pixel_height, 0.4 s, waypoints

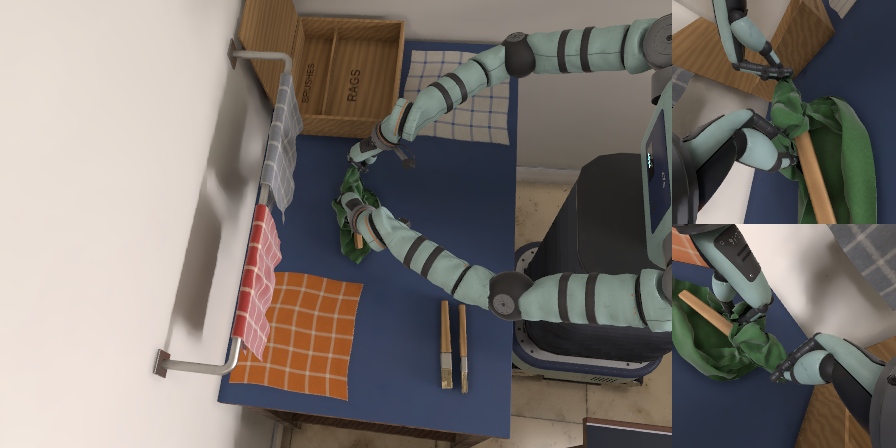R -51 1295 674, 0 100 0, -100 0 -5, 0, tips 10 48 102, 17 35 102, 0 48 108. L -96 1328 573, -29 96 5, 41 17 -90, 0, tips 11 -32 105, 18 -40 104, 3 -42 106. Base. Camera 1364, -8 92 38, 100 9 0

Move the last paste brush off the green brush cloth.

R363167070t506522486i498486492m504483490 L346214036500500500529t502512500i499478500m501482499 B500500500
